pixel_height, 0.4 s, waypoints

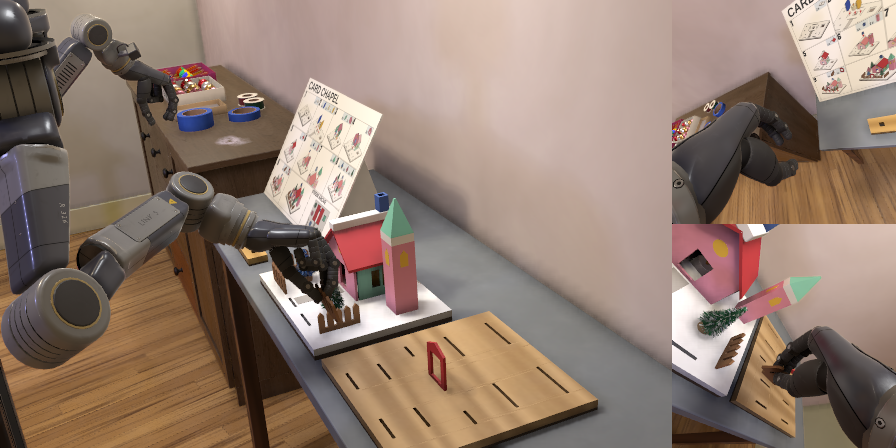R -74 535 1023, 39 86 -34, 90 -27 35, 0, tips 15 41 125, 24 54 125, 7 55 125, -10 42 56, -22 42 51. L -433 411 1685, 0 100 1, -70 0 -72, 28, tips 15 -25 124, 24 -68 125, 6 -68 125, -10 -40 66, -21 -39 59. Base. Camera 635, -4 39 92, 100 9 0

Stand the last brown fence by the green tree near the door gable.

R299263108500499521500t502514494i498493497m499492496r500500500l500500500 L159116223500500500499t500499500i500501500m500501500r500500500l500500500 B500500500
